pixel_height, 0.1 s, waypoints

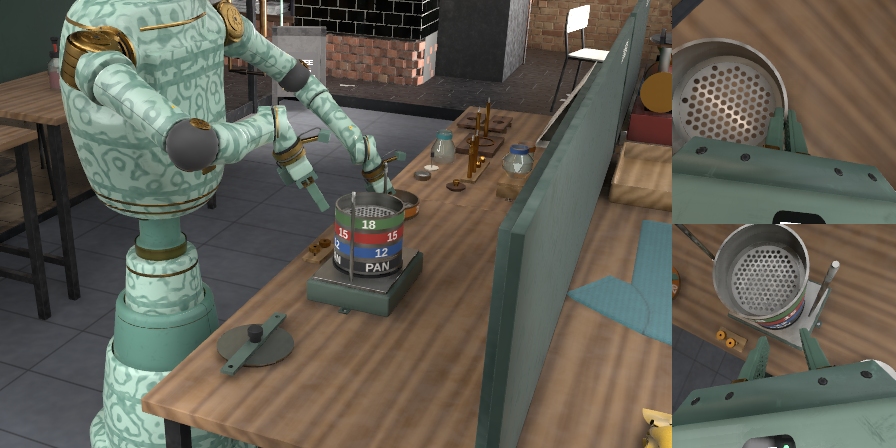R -22 654 1653, 49 86 12, 23 1 -97, 44. L 188 851 2086, 49 87 6, 12 0 -99, 4. Base. Camera 888, 1 39 92, 100 -2 0

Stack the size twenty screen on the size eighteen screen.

R305218208499510500504 L396210036500502499496 B500501500
